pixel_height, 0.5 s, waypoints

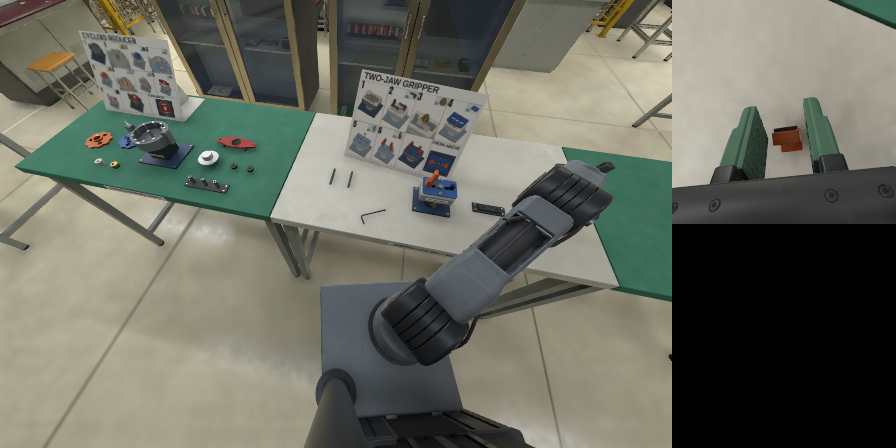R 750 598 475, 62 73 29, 42 0 -91, 33. Base. Camera 661, 0 86 51, 100 0 0

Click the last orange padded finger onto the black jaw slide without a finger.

R554195050500500500467 B500500500
